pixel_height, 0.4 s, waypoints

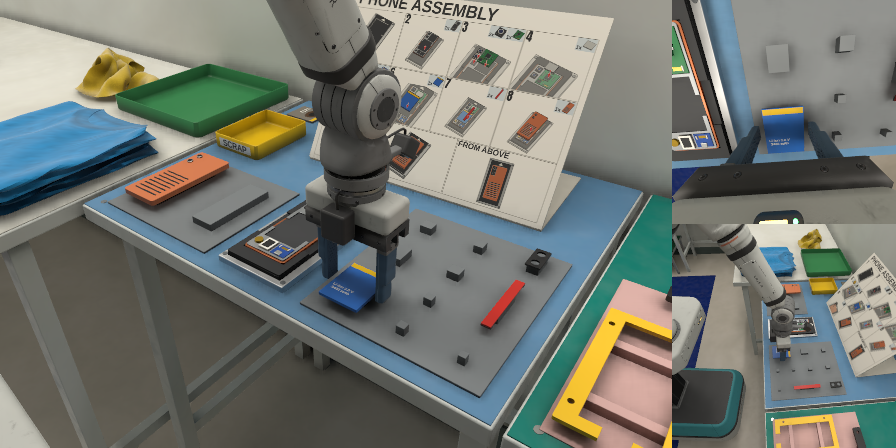R 16 424 534, 0 100 -1, 79 0 -61, 68. Base. Camera 450, -1 54 84, 100 2 0

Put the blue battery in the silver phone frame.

R355278026500501500481 B500500500
